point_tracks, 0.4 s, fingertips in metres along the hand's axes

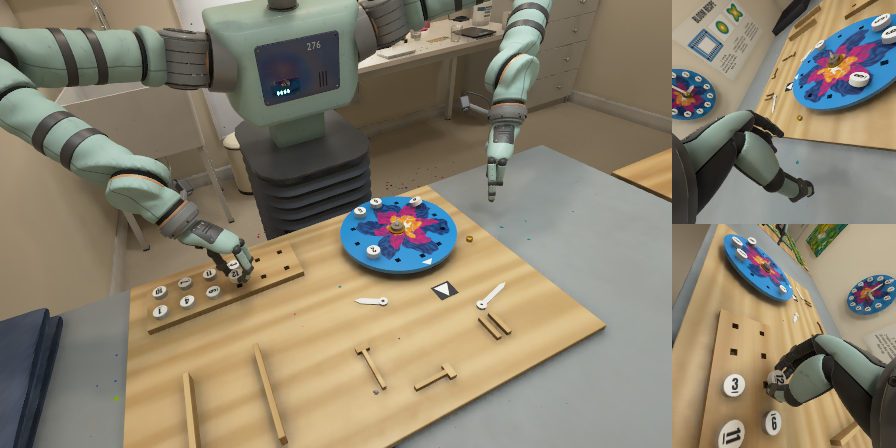R -172 83 608, 10 78 62, 95 10 -29, 17, tips 13 24 104, 18 54 105, 3 53 105. L 302 -77 691, 11 78 62, 28 -62 73, 48, tips 13 2 103, 12 -80 105, 5 -37 62. Base. Camera 480, -10 -78 -62
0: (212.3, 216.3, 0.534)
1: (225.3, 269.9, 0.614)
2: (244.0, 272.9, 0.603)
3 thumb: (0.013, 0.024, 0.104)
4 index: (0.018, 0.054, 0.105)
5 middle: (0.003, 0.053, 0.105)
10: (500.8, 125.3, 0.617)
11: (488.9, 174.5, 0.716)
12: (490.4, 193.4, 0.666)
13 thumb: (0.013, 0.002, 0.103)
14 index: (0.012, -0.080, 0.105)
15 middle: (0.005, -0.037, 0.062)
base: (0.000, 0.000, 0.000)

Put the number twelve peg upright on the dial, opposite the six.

0: (258.3, 189.8, 0.512)
1: (269.6, 249.4, 0.590)
2: (281.5, 251.0, 0.584)
3 thumb: (0.013, 0.034, 0.102)
4 index: (0.017, 0.047, 0.103)
5 middle: (0.003, 0.049, 0.103)
10: (500.7, 125.1, 0.617)
11: (488.8, 174.4, 0.716)
12: (490.3, 193.2, 0.666)
13 thumb: (0.013, 0.002, 0.104)
14 index: (0.013, -0.080, 0.105)
15 middle: (0.005, -0.036, 0.062)
